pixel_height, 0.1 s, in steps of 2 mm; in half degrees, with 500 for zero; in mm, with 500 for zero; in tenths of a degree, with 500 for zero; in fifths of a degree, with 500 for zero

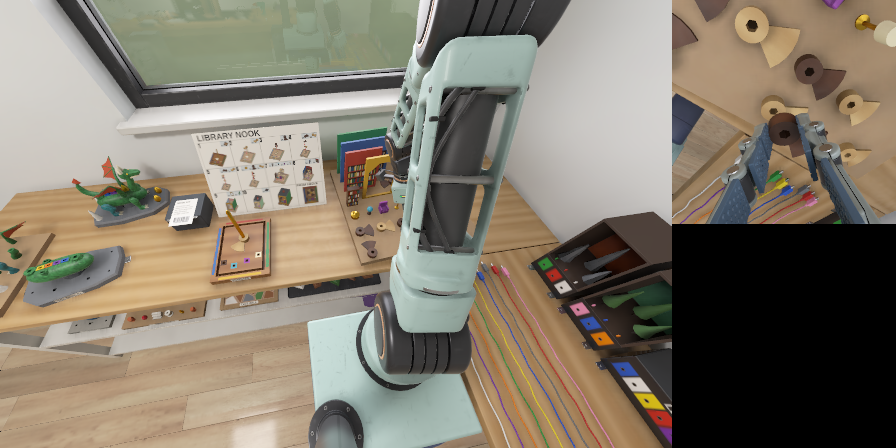R 244 587 425, 31 94 -12, 38 -1 93, 29. Base. Head -10 55. Camera 1480, 0 82 57, 100 0 0

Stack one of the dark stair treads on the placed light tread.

R393215458499513501491 B500500500
